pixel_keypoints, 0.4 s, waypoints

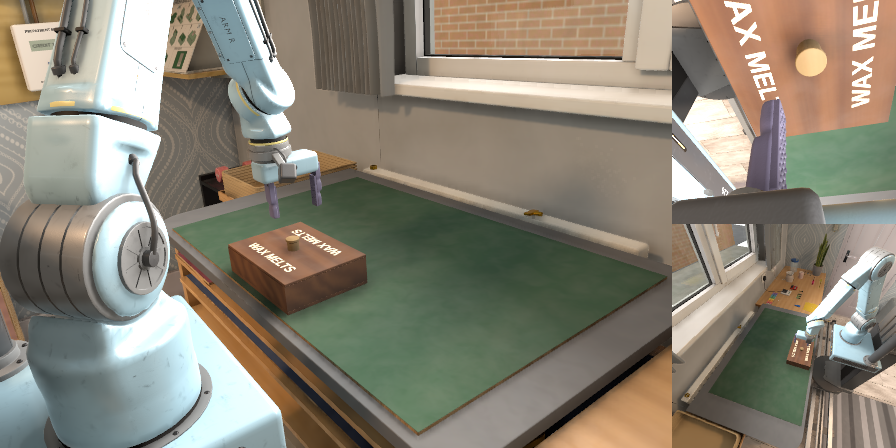R -98 -24 883, 8 93 37, 82 -27 50, 72. Base. Camera 431, -8 -93 -37

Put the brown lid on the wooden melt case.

R415321463399443463450424466 B500500500
